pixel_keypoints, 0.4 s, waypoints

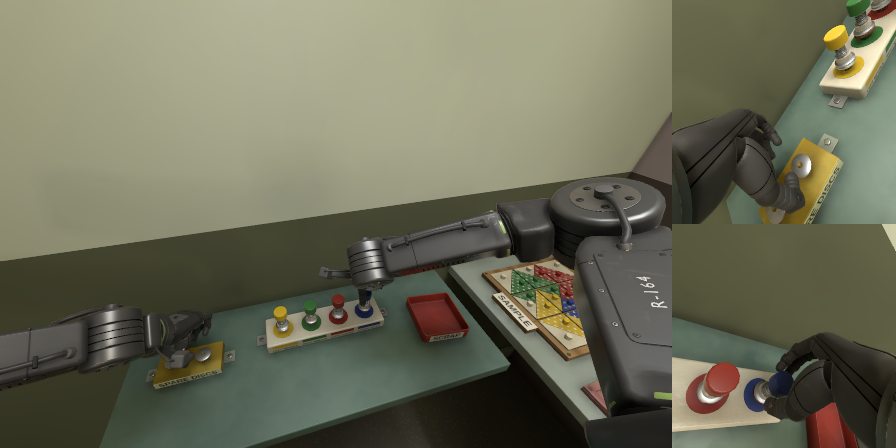R 65 161 607, -2 84 54, 26 -52 81, 33, tips 12 17 105, 20 62 105, 6 62 105, -8 34 55, -18 33 50. L -274 246 533, 0 83 56, -14 56 -82, 24, tips 13 -14 91, 13 -65 92, 5 -37 63, -8 -34 56, -18 -32 50. Base. Camera 1321, 0 -83 -56

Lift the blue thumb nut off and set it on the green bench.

R532541494521606520534595479t500507500i500493500m500493500l500500500 L343623500357694504368668495t500499499i499501500m500500500r500500500l500500500 B500500500
